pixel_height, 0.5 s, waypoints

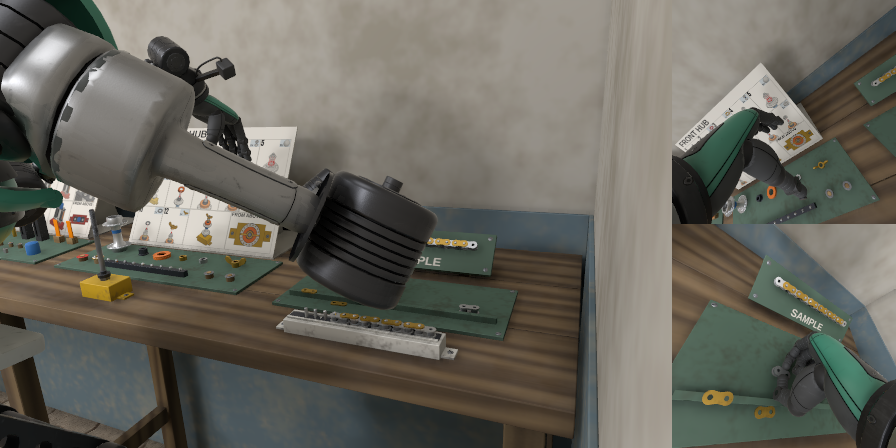R 25 361 824, 0 100 0, 69 0 73, 2, tips 18 33 106, 19 57 107, 7 43 73, -10 40 65, -22 39 59. L -218 148 989, 0 100 0, -43 0 -90, 96, tips 15 12 123, 21 -106 124, 4 -106 125, -13 -107 122, -28 -104 102. Base. Camera 370, -2 28 96, 100 6 0

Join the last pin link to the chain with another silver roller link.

R361279033501499500499t500507497i501493497m500500494r500500494l501501495 L227161223 B500500500
